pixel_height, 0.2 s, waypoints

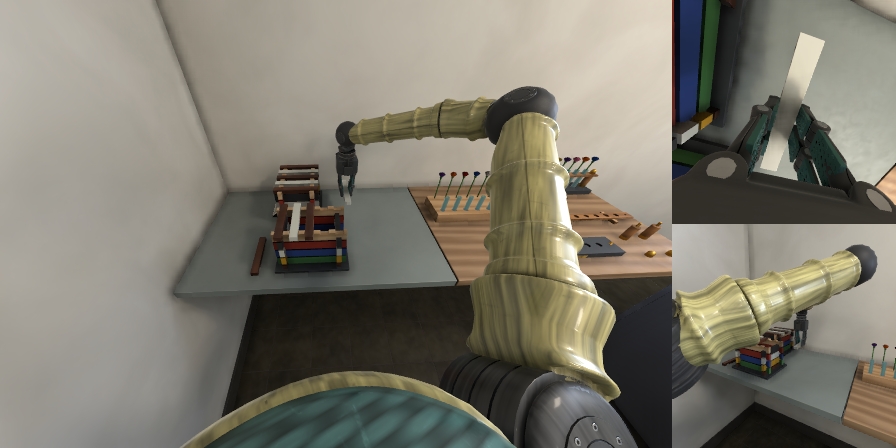R 41 513 808, 0 100 1, 100 0 9, 24. Base. Head -26 41. Camera 623, 0 66 75, 100 0 0

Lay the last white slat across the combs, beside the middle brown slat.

R343183155499501500492 B500500500
